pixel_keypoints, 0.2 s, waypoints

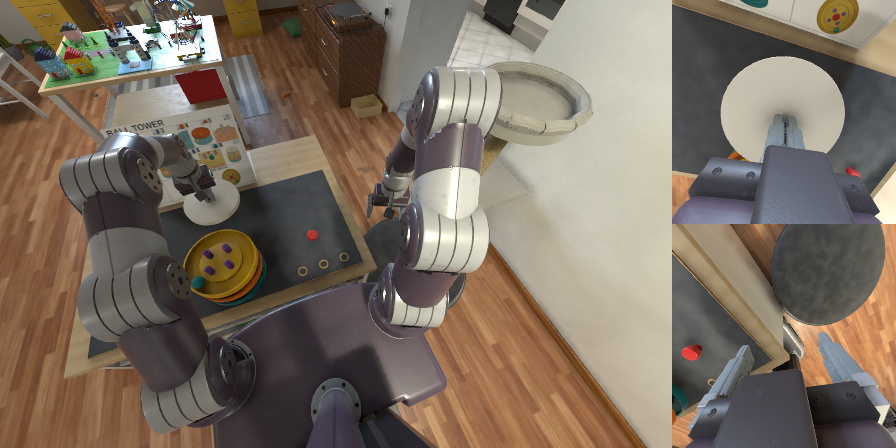R 158 -33 771, 0 51 86, 100 6 -3, 94. L -412 -88 777, -5 40 92, 91 -37 21, 7. Base. Camera 1570, 0 -51 -86

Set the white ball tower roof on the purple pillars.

R555449500530482499565485500 L357444384380476399374478402 B500500500
